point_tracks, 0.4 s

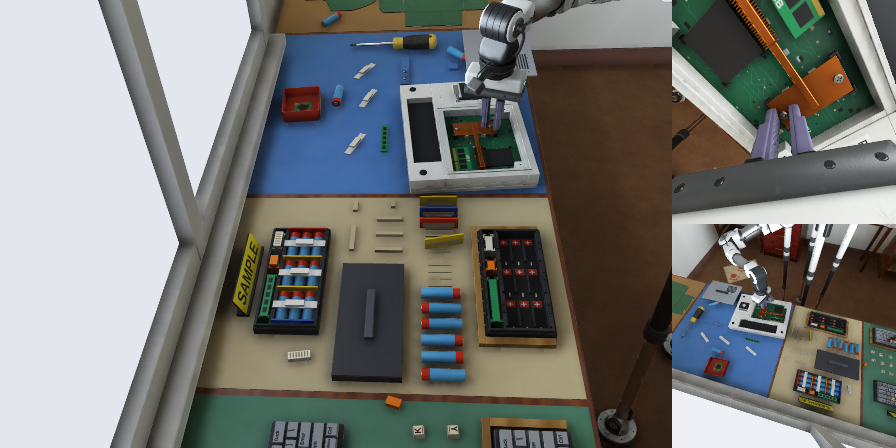R 320 -210 1447, 7 72 69, -91 -24 33, 13. Base. Camera 1679, -8 -72 -69
0: (495.6, 70.4, 1.364)
1: (498.2, 122.5, 1.442)
2: (482.3, 119.5, 1.453)
base: (0.000, 0.000, 0.000)

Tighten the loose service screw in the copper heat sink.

0: (495.7, 69.9, 1.363)
1: (499.0, 120.0, 1.445)
2: (482.7, 120.8, 1.448)
